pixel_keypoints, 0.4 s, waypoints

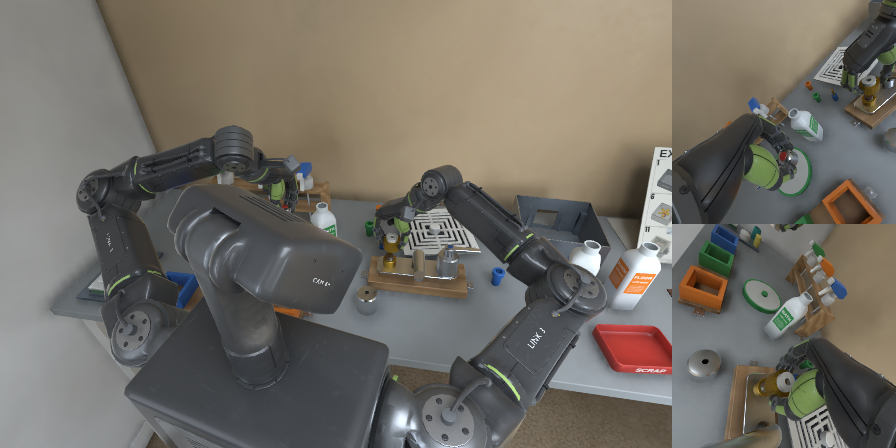R 136 42 885, 6 79 61, -78 -34 52, 35, tips 15 18 124, 24 67 126, 6 69 125, -10 43 56, -22 42 51. L -115 -34 808, 6 79 61, -36 58 -73, 17, tips 15 -29 124, 24 -61 125, 6 -61 125, -10 -43 56, -22 -41 51. Base. Camera 716, -5 -79 -61

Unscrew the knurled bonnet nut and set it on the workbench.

R541460483547526487534517480t502517497i499490497m500492498r500500500l501499500 L441406500446480507451473493t503483495i498509497m500508496r500500500l500500500 B500500500
